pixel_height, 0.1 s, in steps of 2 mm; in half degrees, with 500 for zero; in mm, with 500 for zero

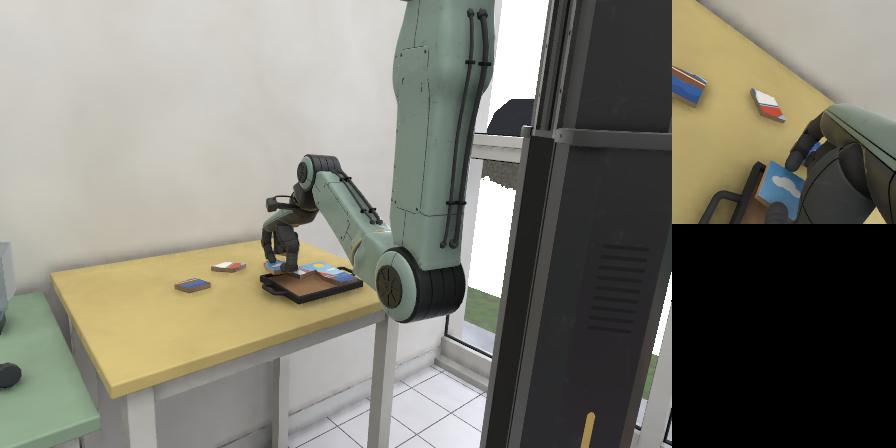R -112 339 955, 0 100 0, -56 0 83, 24, tips 23 26 130, 23 84 131, 8 54 76, -13 51 68. Camera 1138, 1 24 97, 100 -4 0

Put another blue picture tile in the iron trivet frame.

R279268398499500499485t501517494i502484494m500500500r500499500
